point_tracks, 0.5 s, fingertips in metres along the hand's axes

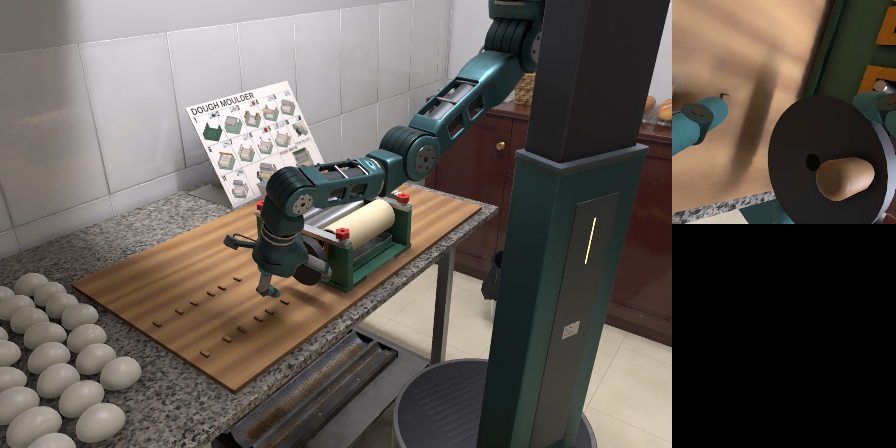R -82 93 1086, 16 41 90, 66 -72 21, 101, tips 0 -53 153, 53 31 152, -53 31 152. Base. Camera 644, -1 -90 -44
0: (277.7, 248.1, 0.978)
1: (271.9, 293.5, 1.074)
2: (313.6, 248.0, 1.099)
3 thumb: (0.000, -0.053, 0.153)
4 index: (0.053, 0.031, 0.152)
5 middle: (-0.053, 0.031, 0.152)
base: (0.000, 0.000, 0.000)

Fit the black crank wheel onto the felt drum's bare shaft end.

0: (281.3, 244.4, 0.985)
1: (278.7, 286.6, 1.082)
2: (314.9, 246.8, 1.103)
4 index: (0.012, 0.007, 0.143)
5 middle: (-0.012, 0.007, 0.143)
